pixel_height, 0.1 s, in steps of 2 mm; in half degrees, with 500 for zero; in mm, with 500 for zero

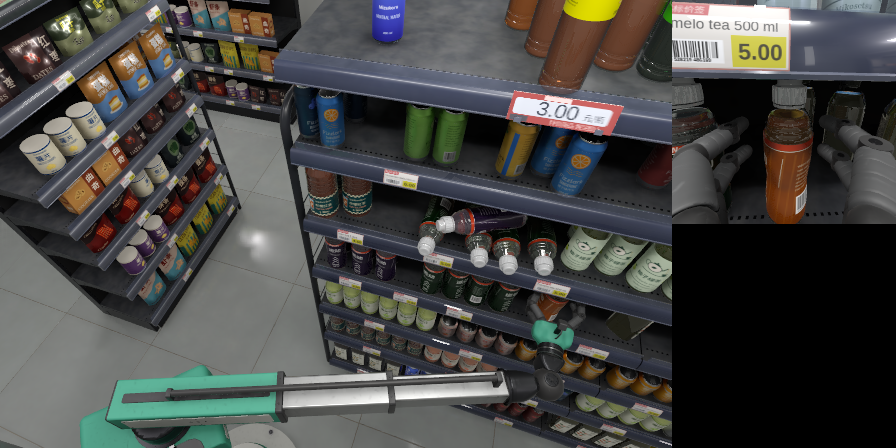R 540 1028 541, 39 0 92, 92 -4 -39, 78, tips 19 -47 147, 18 48 147, -18 48 146, -18 -47 147. Camera 2120, -4 78 63, 100 6 0

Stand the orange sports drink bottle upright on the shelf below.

R554308546500499500500t500500500i500500500m500500500r500500500
